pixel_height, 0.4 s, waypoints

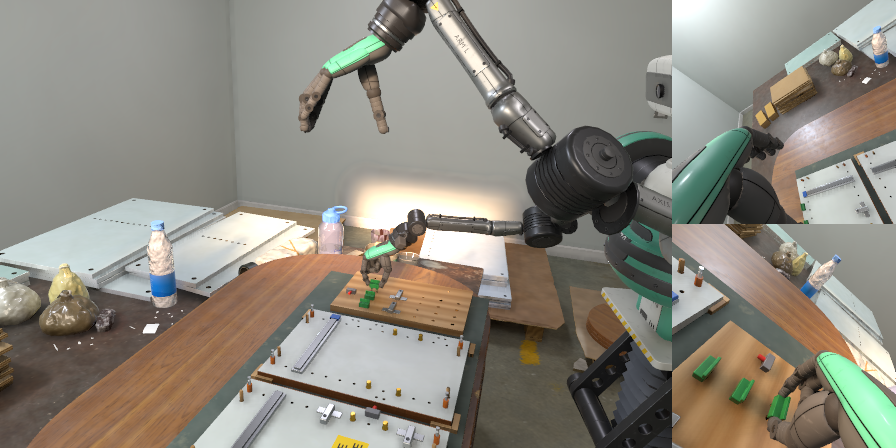R 128 645 1328, 0 100 0, -94 0 35, 12, tips 15 28 124, 16 66 125, 6 44 64, -10 40 57, -22 40 53. L 18 117 802, 0 100 0, 99 0 -16, 96, tips 15 12 123, 21 -106 124, 4 -106 125, -13 -107 122, -28 -104 102. Base. Camera 884, 1 33 94, 100 -2 0

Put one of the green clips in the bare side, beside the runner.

R370271293501499500488t501510498i501490497m500501499r499501499l500500499 L345123768 B500500500
